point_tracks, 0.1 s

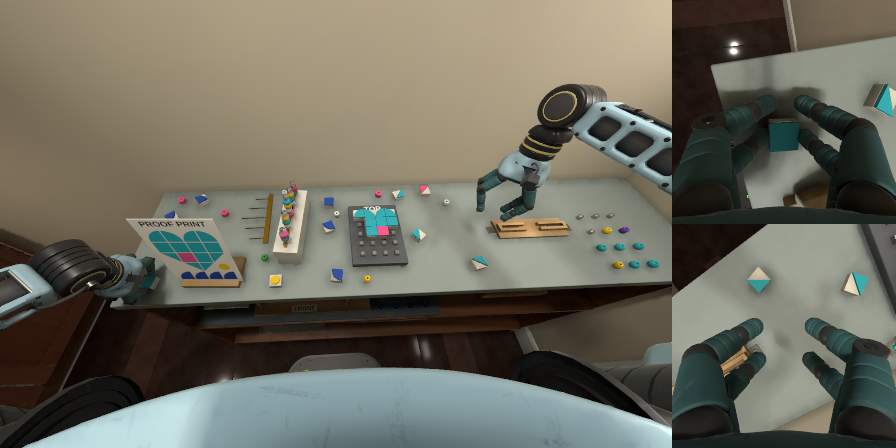R 370 -40 542, -12 72 68, -87 -40 27, 36, tips 19 -26 131, 19 26 131, -19 26 131, -19 -26 131. L -478 135 560, -31 31 90, 15 -92 36, 14, tips 19 17 129, 19 -14 129, -19 -21 131, -19 20 131. Base. Head -3 56. Camera 568, 0 -56 -83
0: (528.3, 159.6, 0.460)
1: (505.6, 210.6, 0.535)
2: (480.4, 201.5, 0.550)
3: (0.019, -0.026, 0.131)
4: (0.019, 0.026, 0.131)
5: (-0.019, 0.026, 0.131)
6: (-0.019, -0.026, 0.131)
10: (109.1, 273.5, 0.452)
11: (140.7, 271.9, 0.566)
12: (134.2, 286.0, 0.554)
13: (0.019, 0.017, 0.129)
14: (0.019, -0.014, 0.129)
15: (-0.019, -0.021, 0.131)
16: (-0.019, 0.020, 0.131)
base: (0.000, 0.000, 0.000)
head: (-0.050, 0.980)

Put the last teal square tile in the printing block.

0: (528.5, 159.6, 0.460)
1: (505.7, 210.7, 0.535)
2: (480.4, 201.5, 0.550)
10: (98.8, 268.8, 0.432)
11: (133.3, 269.0, 0.546)
12: (127.2, 281.8, 0.535)
13: (0.019, 0.021, 0.131)
14: (0.019, -0.021, 0.131)
15: (-0.019, -0.021, 0.132)
16: (-0.019, 0.021, 0.132)
